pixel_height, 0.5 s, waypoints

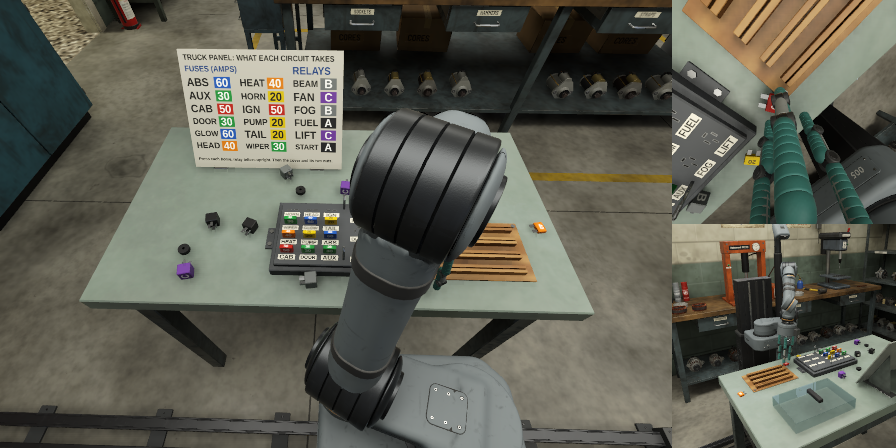R 198 608 317, 13 99 1, 99 -13 -7, 46. Base. Head 2 54. Camera 646, 0 81 59, 100 0 0

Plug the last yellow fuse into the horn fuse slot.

R427277019499501499500 B500500500 E499500
